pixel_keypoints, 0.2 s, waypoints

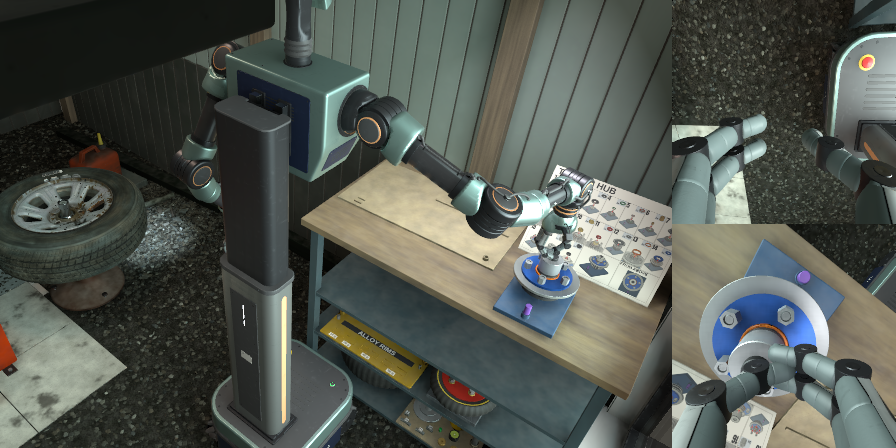R 593 84 1546, -5 79 62, -100 -5 -3, 0, tips 0 0 134, 12 -4 138, -12 -4 138. L -369 124 2024, -16 74 66, 72 54 -43, 30, tips 0 24 145, 12 -23 147, -12 -23 147. Base. Camera 2028, 6 -78 -62

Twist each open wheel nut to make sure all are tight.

R722514498719565499700563498t500474509i500530510m500530510 L401514500404556499394542501t500500500i500500500m500500500 B500500500
